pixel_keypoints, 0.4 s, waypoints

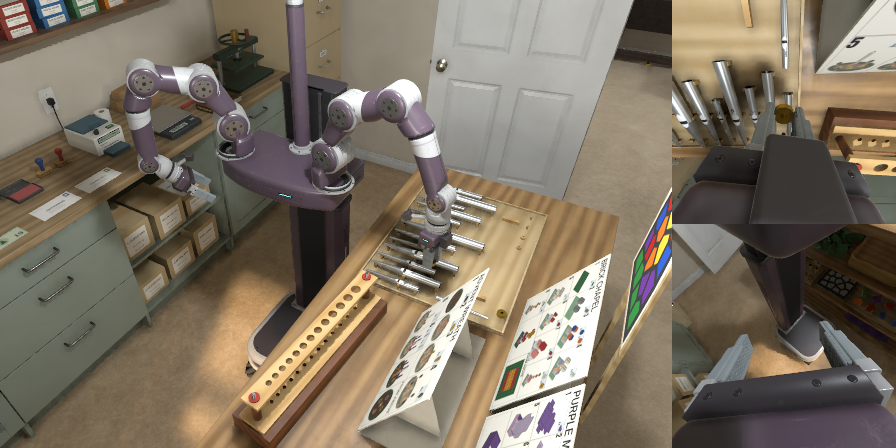R -441 -119 1716, 69 36 63, 34 60 -73, 94. L 276 104 1436, 1 77 64, -67 48 -57, 27. Base. Camera 1147, 0 -77 -63

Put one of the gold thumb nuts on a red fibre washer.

R342426500370434500375461500 L551498457543550464553545454 B500500500
